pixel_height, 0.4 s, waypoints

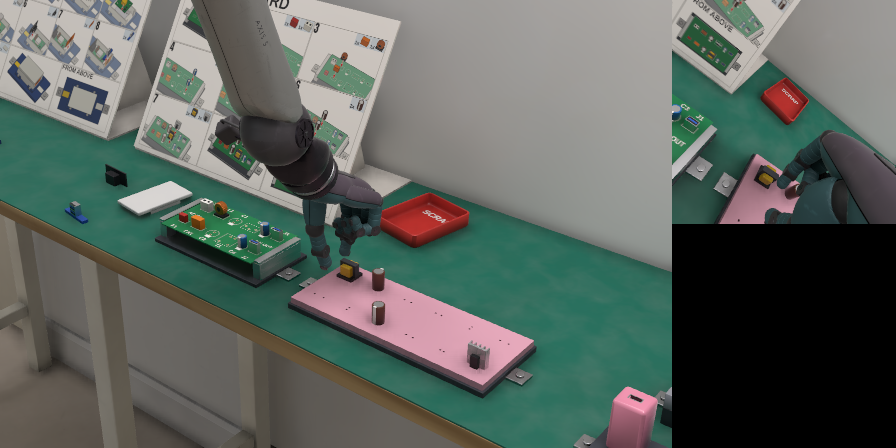R 1 655 1131, 1 100 1, 64 -1 77, 12, tips 15 28 125, 15 65 126, 7 44 74, -10 40 66, -22 39 59. Camera 726, 0 48 88, 100 0 0

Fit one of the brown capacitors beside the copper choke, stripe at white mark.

R379286066499499501499t500500500i500500500m500500500r500500500l500500500
